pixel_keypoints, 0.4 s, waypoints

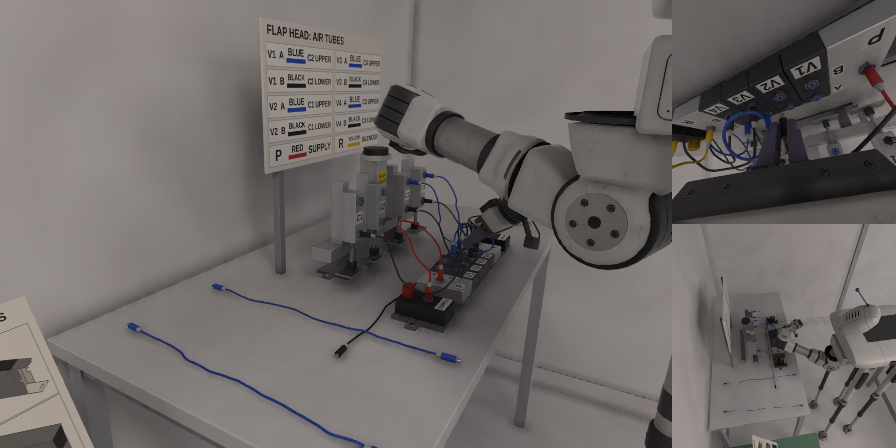R 313 42 1093, -49 55 68, -72 18 -67, 10. Base. Camera 1300, 1 -96 -28

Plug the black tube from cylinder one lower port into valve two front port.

R670487500634528498630531504 B500500500
